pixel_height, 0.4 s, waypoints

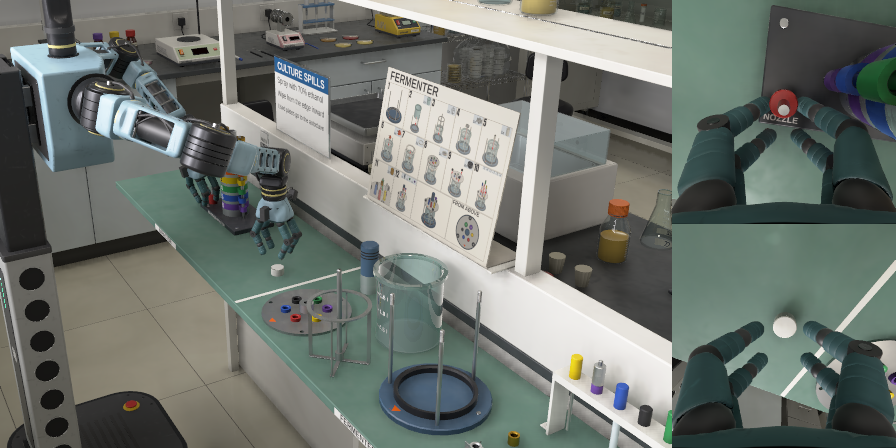R -146 858 1791, 0 100 0, 87 0 -49, 36, tips 19 -26 131, 19 26 131, -19 26 131, -19 -26 131. L -372 888 2194, 19 97 15, 63 0 -78, 21, tips 19 18 132, 19 -19 132, -19 -16 131, -19 15 131. Base. Camera 925, 0 41 91, 100 0 0

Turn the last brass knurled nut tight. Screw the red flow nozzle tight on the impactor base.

R275248067t500500500i500500500m500500500r500500500 L206196036501511500481t500475487i500538478m500530483r500469482 B500500500
